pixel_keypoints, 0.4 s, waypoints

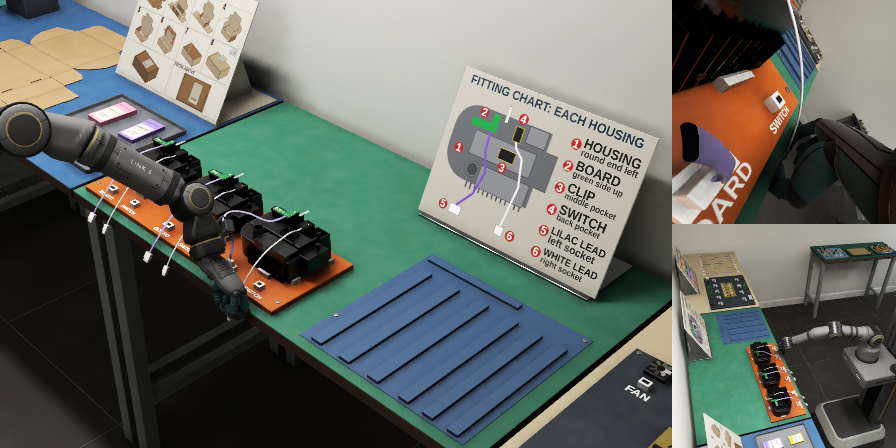R -190 167 1766, -9 90 43, 67 38 -64, 1, tips 15 28 90, 19 46 91, 6 37 56. Base. Camera 1079, -1 -84 -55

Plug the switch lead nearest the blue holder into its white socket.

R388540488389623493394628495t503519489i501482487m500500497 B500501500
